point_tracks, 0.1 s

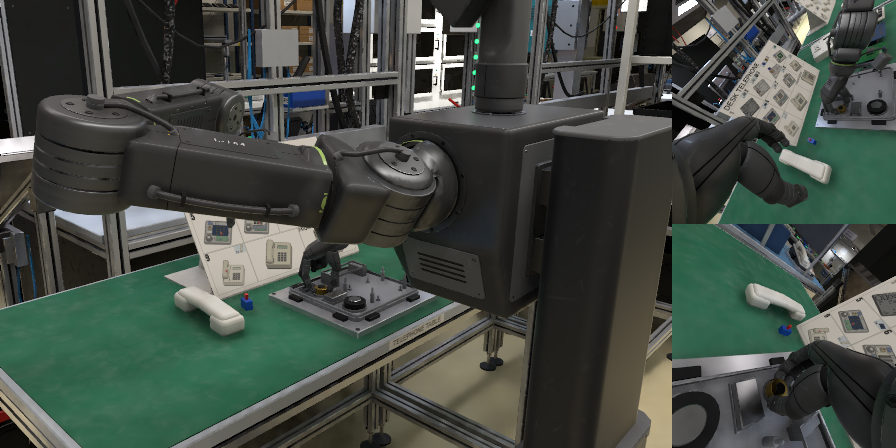R -30 121 1220, 0 96 29, -100 -2 7, 19, tips 13 22 105, 20 54 105, 5 54 105, -9 36 47, -18 35 43. L -166 -16 997, 0 96 29, 10 29 -95, 52, tips 13 -7 105, 20 -71 105, 5 -72 105, -8 -34 55, -18 -33 50. Base. Camera 506, 0 -96 -29
0: (319.3, 226.5, 1.185)
1: (329.8, 285.7, 1.218)
2: (309.7, 285.1, 1.221)
3: (0.013, 0.022, 0.105)
4: (0.020, 0.054, 0.105)
5: (0.005, 0.054, 0.105)
6: (-0.009, 0.036, 0.047)
7: (-0.018, 0.035, 0.043)
10: (227.2, 137.8, 0.963)
11: (229.3, 219.3, 0.963)
12: (231.9, 207.0, 1.032)
13: (0.013, -0.007, 0.105)
14: (0.020, -0.071, 0.105)
15: (0.005, -0.072, 0.105)
16: (-0.008, -0.034, 0.055)
17: (-0.018, -0.033, 0.050)
base: (0.000, 0.000, 0.000)

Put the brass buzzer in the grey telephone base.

0: (319.2, 226.8, 1.185)
1: (326.0, 285.8, 1.219)
2: (313.4, 285.5, 1.221)
3: (0.013, 0.028, 0.104)
4: (0.019, 0.051, 0.105)
5: (0.005, 0.051, 0.104)
6: (-0.009, 0.035, 0.047)
10: (227.2, 137.8, 0.963)
11: (229.2, 219.3, 0.963)
12: (231.9, 207.0, 1.032)
